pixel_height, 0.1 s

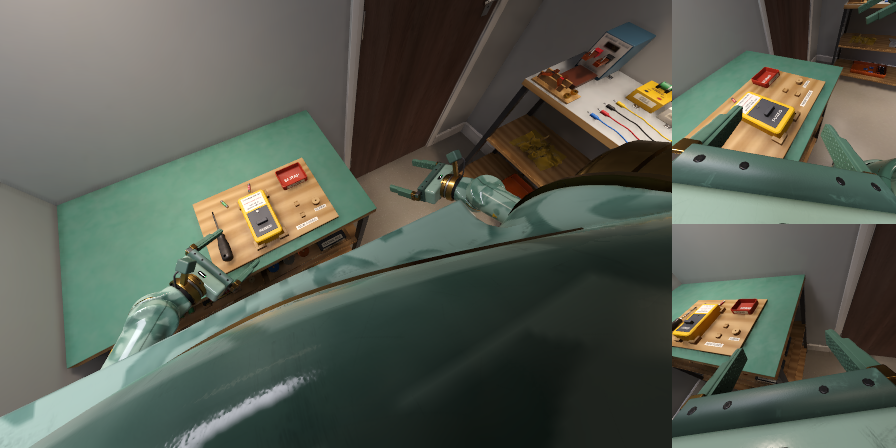R 208 554 406, -68 44 59, 65 -2 76, 110. L -255 549 175, 40 46 79, 76 31 -57, 110. Camera 723, 0 91 41, 100 0 0

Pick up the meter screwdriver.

R403178148500500500500 L239250152500500500500
